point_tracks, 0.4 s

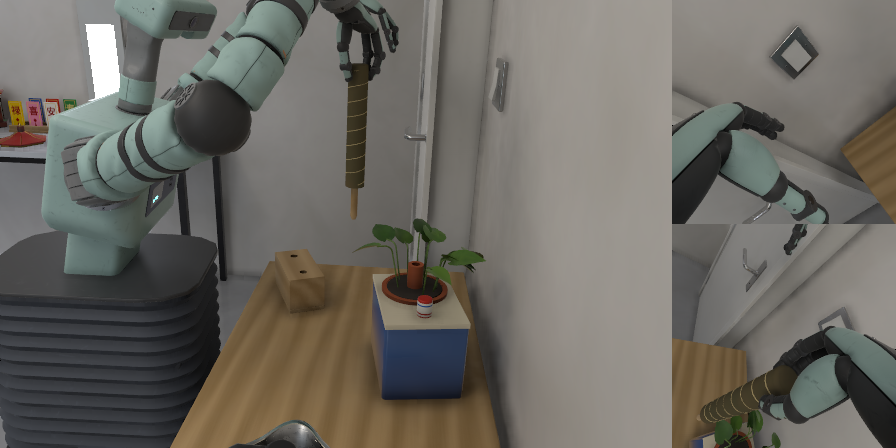R 34 -239 921, -2 93 36, 71 -24 66, 25, tips 13 21 104, 18 59 105, 3 59 105. L 61 -345 1134, -1 93 36, -100 -2 3, 81, tips 13 10 103, 18 -89 104, 3 -90 105. Base. Camera 569, 1 -93 -36
0: (358.7, -9.6, 0.878)
1: (346.4, 73.2, 0.906)
2: (366.0, 71.1, 0.936)
3: (0.013, 0.021, 0.104)
4: (0.018, 0.059, 0.105)
5: (0.003, 0.059, 0.105)
10: (368.2, -21.1, 1.091)
11: (340.4, 45.4, 1.135)
12: (392.1, 46.1, 1.132)
13: (0.013, 0.010, 0.103)
14: (0.018, -0.089, 0.104)
15: (0.003, -0.090, 0.105)
base: (0.000, 0.000, 0.000)

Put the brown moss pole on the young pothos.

0: (408.9, -32.6, 0.806)
1: (397.6, 57.8, 0.838)
2: (411.0, 56.7, 0.859)
3: (0.014, 0.035, 0.101)
4: (0.017, 0.051, 0.103)
5: (0.003, 0.053, 0.103)
10: (368.3, -21.1, 1.091)
11: (340.5, 45.4, 1.135)
12: (392.2, 46.2, 1.132)
